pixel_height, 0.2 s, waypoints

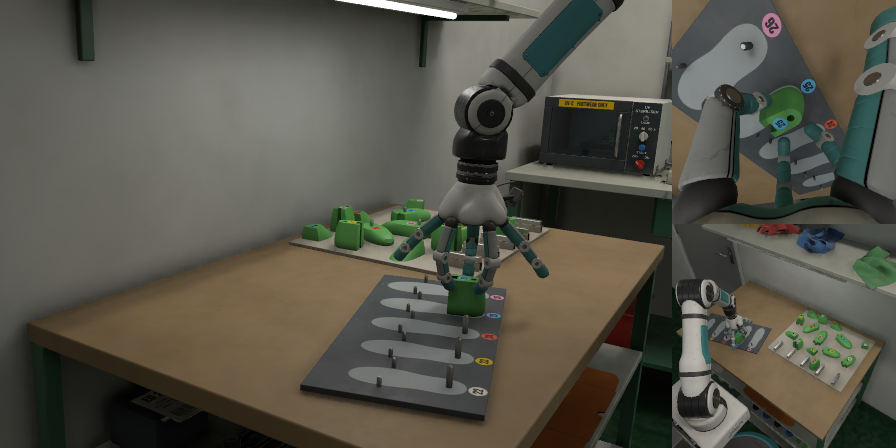R 210 318 1006, -2 100 0, -26 0 -97, 56, tips 0 -36 146, 111 -36 131, 21 29 147, -21 29 147, -110 -36 131. Base. Camera 385, 1 23 97, 100 -3 0

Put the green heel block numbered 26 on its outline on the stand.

R466259090500502500517t500491500i501500499m506508500r494508500l498499498 B500500500
